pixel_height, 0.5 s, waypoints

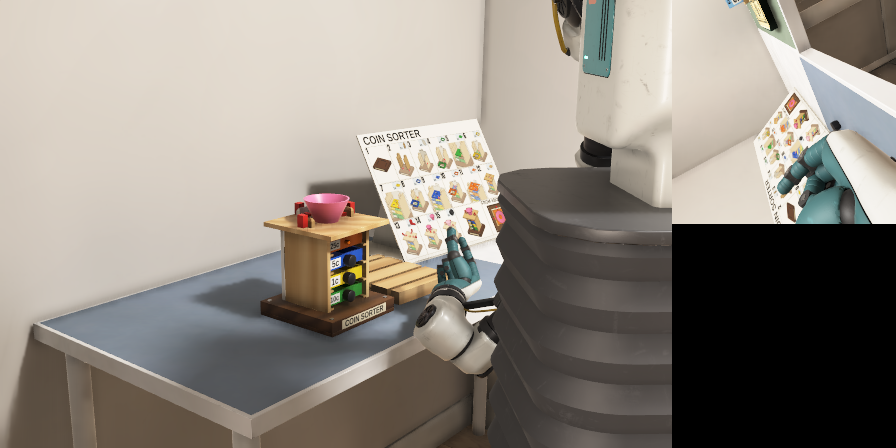R 212 383 1406, -9 -73 67, 51 55 66, 17, tips 15 24 125, 15 70 125, 7 44 74, -10 41 66, -21 39 59. Base. Camera 516, 0 24 97, 100 1 0

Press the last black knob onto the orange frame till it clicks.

R484234134513503566500t500500500i500500500m500500500r500500499l500500500 B500500500
